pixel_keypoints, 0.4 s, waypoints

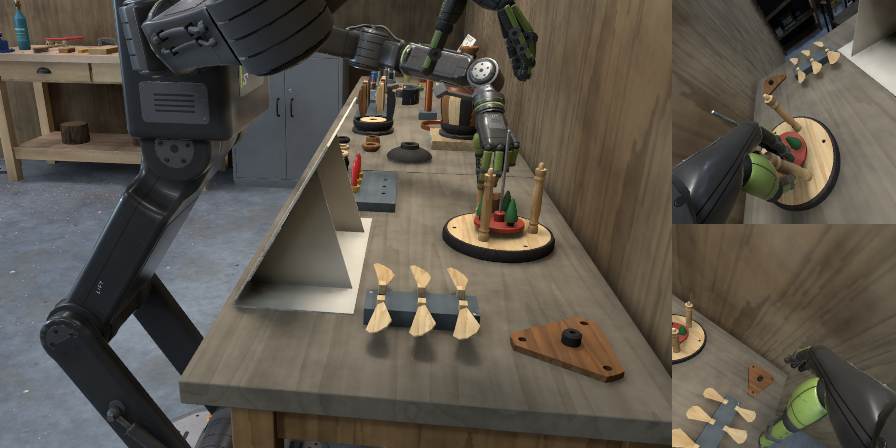R 178 -201 767, -1 93 36, 99 5 -11, 96, tips 15 -12 123, 21 106 124, 4 106 125, -13 107 122, -28 104 102. L 302 -87 1216, -4 93 35, -11 -36 93, 13, tips 15 -29 124, 24 -57 126, 6 -58 125, -10 -41 63, -22 -40 56. Base. Camera 464, 1 -93 -36

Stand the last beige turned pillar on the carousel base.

R646127500 L653349500641431508650442493t500510500i499483499m500488500r500500502l500500500 B500500500
